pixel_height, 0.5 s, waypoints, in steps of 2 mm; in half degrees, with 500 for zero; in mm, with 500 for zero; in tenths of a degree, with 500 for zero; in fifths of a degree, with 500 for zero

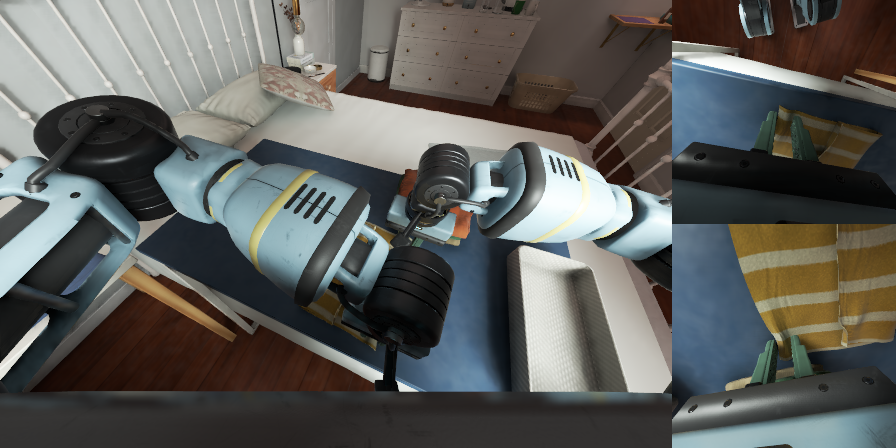R 155 417 275, 1 99 11, -90 -3 43, 20. L 66 417 91, -2 100 5, -91 -4 41, 21. Base. Head 0 52. Camera 1230, 0 78 62, 100 0 0

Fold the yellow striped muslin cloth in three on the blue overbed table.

R403243405499500500493 L370332406499500500493 B500500500
